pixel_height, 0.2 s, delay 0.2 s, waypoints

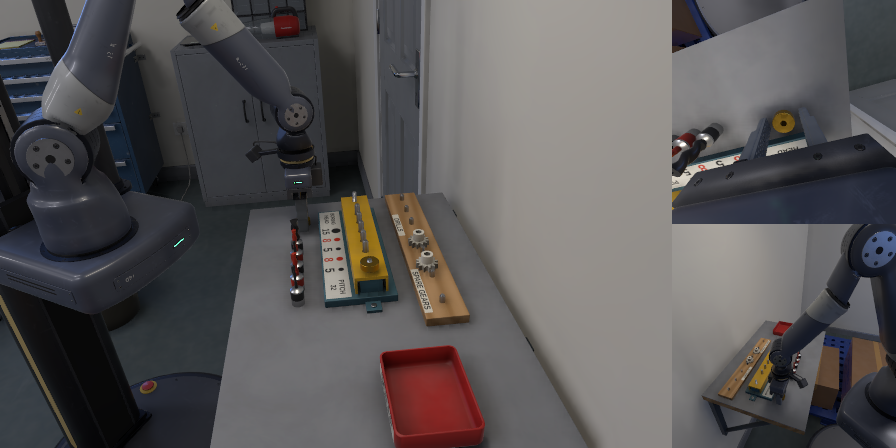R -98 486 868, -1 100 0, -7 0 100, 44. Base. Camera 502, -3 50 87, 100 7 0

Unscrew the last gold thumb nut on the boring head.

R302212029500499500500 B500500500
